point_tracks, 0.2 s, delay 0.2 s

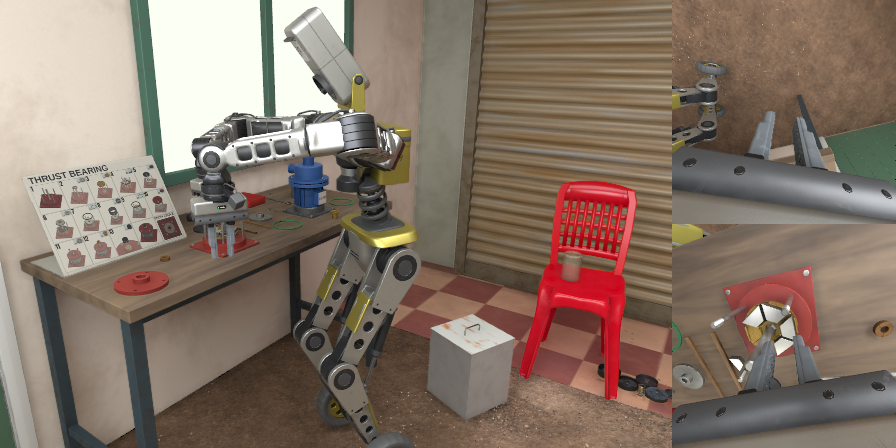R -378 -35 1654, 7 92 40, -58 36 -73, 24. L -246 60 1149, 0 95 31, -91 13 -39, 24. Base. Camera 591, 0 -95 -31
0: (207.6, 175.4, 1.606)
1: (219.1, 209.6, 1.670)
2: (208.7, 214.4, 1.638)
10: (217.8, 197.2, 1.113)
11: (211.6, 252.2, 1.141)
12: (231.6, 249.2, 1.158)
base: (0.000, 0.000, 0.000)

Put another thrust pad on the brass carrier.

0: (209.6, 151.8, 1.619)
1: (220.4, 186.9, 1.681)
2: (210.6, 191.1, 1.647)
10: (217.7, 197.3, 1.112)
11: (211.5, 252.2, 1.141)
12: (231.6, 249.2, 1.158)
